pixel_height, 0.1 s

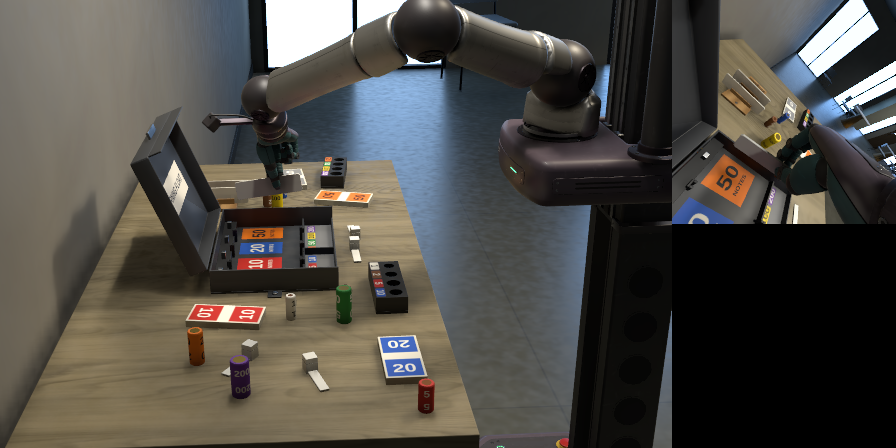R -124 566 1644, 13 99 8, -5 -8 100, 0, tips 15 42 124, 24 54 125, 7 53 125, -10 42 56, -22 42 51. Base. Camera 671, -1 37 93, 100 1 0

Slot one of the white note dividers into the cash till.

R272199087502500496501t506541473i494477488m497478486r500500500l500500500 B500500500
